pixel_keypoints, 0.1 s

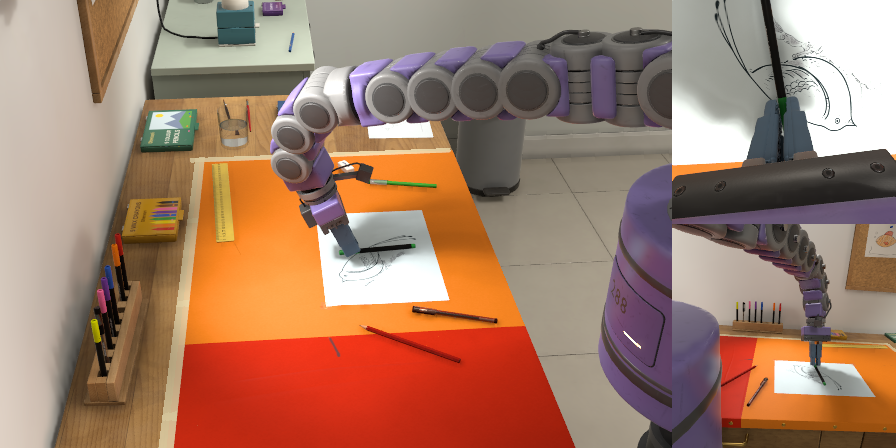R 25 39 1590, 42 74 53, 16 52 -84, 8. Base. Camera 1651, 0 -85 -53

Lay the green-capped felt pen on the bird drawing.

R486463503512531501515541506 B500500499
